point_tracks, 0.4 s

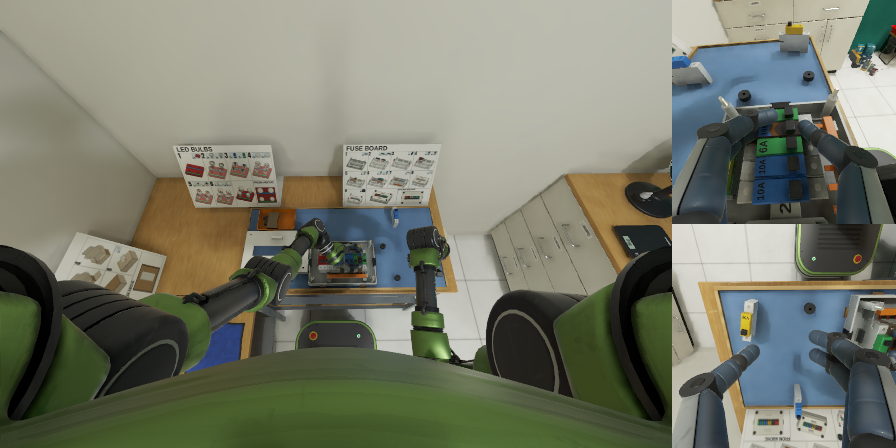R 317 139 880, 0 45 89, -100 9 -4, 54, tips 0 -36 145, 12 35 146, -12 35 147. L 97 144 981, 85 24 47, -8 94 -33, 29, tips 0 23 144, 12 -15 143, -12 -32 146. Base. Head 0 63. Camera 1027, 0 -45 -89
0: (433.6, 249.4, 0.773)
1: (431.4, 260.1, 0.882)
2: (411.7, 262.0, 0.879)
3: (0.000, -0.036, 0.145)
4: (0.012, 0.035, 0.146)
5: (-0.012, 0.035, 0.147)
10: (333.7, 252.9, 0.924)
11: (358.4, 264.2, 0.973)
12: (359.0, 252.3, 0.989)
13: (0.000, 0.023, 0.144)
14: (0.012, -0.015, 0.143)
15: (-0.012, -0.032, 0.146)
base: (0.000, 0.000, 0.000)
head: (0.001, 1.098)

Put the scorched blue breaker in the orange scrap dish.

0: (433.6, 249.4, 0.773)
1: (431.5, 260.1, 0.882)
2: (411.7, 262.0, 0.879)
10: (333.6, 251.9, 0.919)
11: (358.6, 261.0, 0.970)
12: (359.0, 253.6, 0.980)
13: (0.000, 0.009, 0.140)
14: (0.012, -0.012, 0.143)
15: (-0.012, -0.013, 0.142)
head: (0.002, 1.097)
